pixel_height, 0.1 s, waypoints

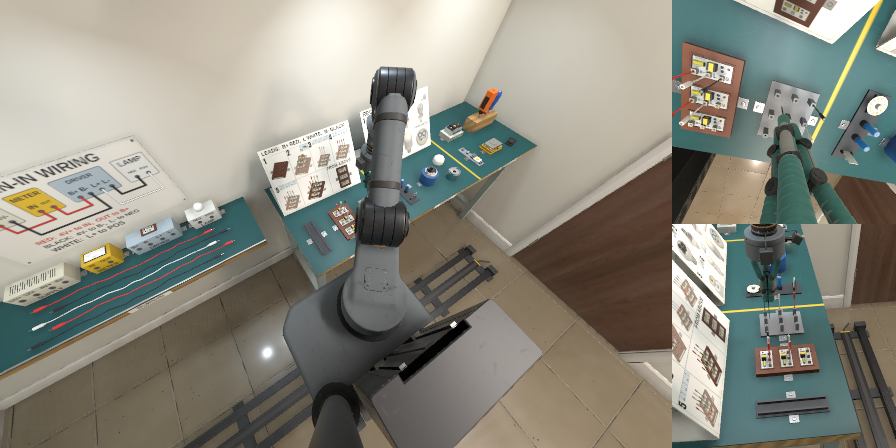R 139 762 664, 0 100 0, -4 0 100, 4. Camera 893, 0 85 53, 100 0 0

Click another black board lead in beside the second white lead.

R356199125499500500496
